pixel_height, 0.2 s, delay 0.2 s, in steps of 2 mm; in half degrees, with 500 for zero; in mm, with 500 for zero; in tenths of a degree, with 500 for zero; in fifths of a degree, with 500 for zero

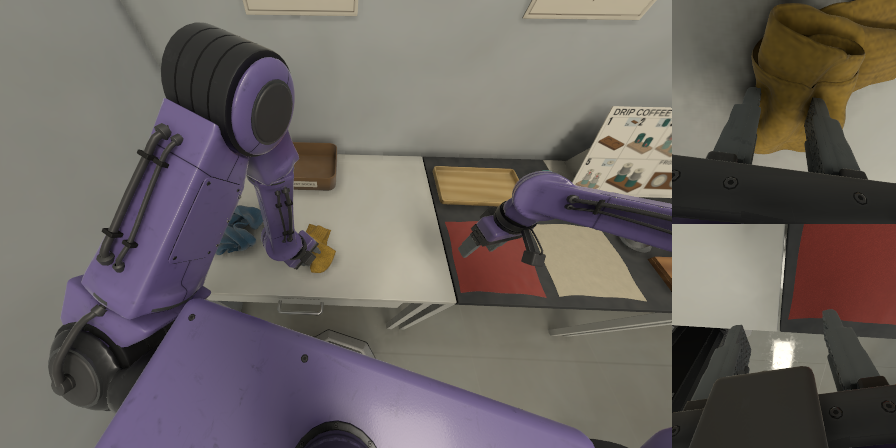R 360 515 250, 0 100 0, 97 0 23, 64. L -78 649 286, 23 95 23, 65 -32 69, 39. Base. Head 17 58. Camera 1475, 0 85 53, 100 0 0

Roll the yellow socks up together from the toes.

R477247480 L312254410514500488492 B500500500 E499500
